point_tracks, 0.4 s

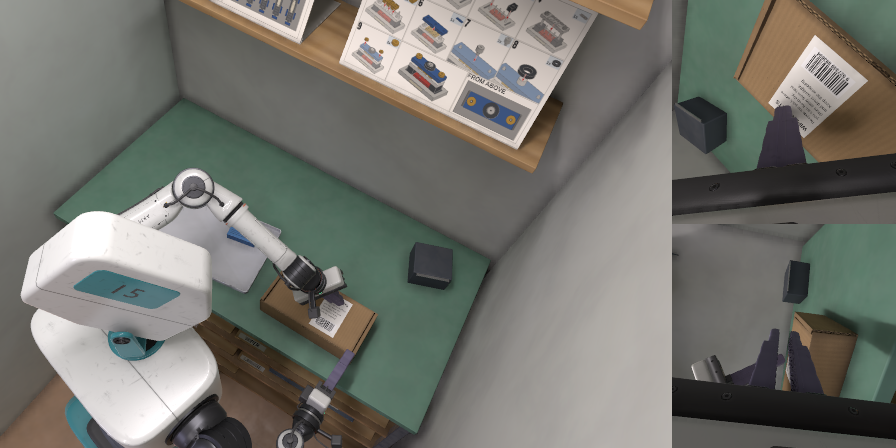R 29 341 1271, 51 -61 61, -20 61 77, 14. L 8 211 1372, 36 39 85, -90 40 20, 0. Base. Camera 2179, 14 -54 -83
0: (321.8, 395.0, 1.198)
1: (347.9, 353.9, 1.258)
2: (345.1, 359.2, 1.285)
10: (321.2, 287.3, 1.271)
11: (334.8, 300.7, 1.374)
12: (341.3, 298.0, 1.370)
base: (0.000, 0.000, 0.000)

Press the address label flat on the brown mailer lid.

0: (331.7, 402.4, 1.186)
1: (358.1, 360.7, 1.245)
2: (355.0, 365.9, 1.271)
10: (314.8, 298.1, 1.263)
11: (328.8, 310.8, 1.367)
12: (335.4, 308.1, 1.363)
